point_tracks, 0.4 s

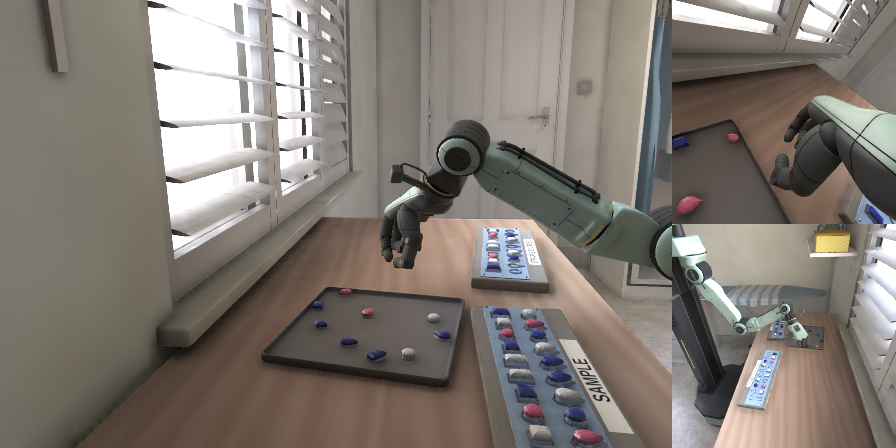R 107 77 914, -18 97 16, -26 -21 94, 12, tips 22 34 129, 23 78 131, 8 52 89, -13 48 80. Base. Camera 333, -3 -97 -22
0: (405.8, 201.3, 0.895)
1: (396.0, 267.3, 0.899)
2: (389.7, 262.4, 0.929)
3: (0.022, 0.034, 0.129)
4: (0.023, 0.078, 0.131)
5: (0.008, 0.052, 0.089)
6: (-0.013, 0.048, 0.080)
base: (0.000, 0.000, 0.000)

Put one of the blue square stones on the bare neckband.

0: (376.8, 209.7, 0.849)
1: (358.8, 277.0, 0.860)
2: (358.4, 271.2, 0.891)
4: (0.023, 0.078, 0.130)
5: (0.007, 0.052, 0.089)
6: (-0.013, 0.048, 0.079)
base: (0.000, 0.000, 0.001)
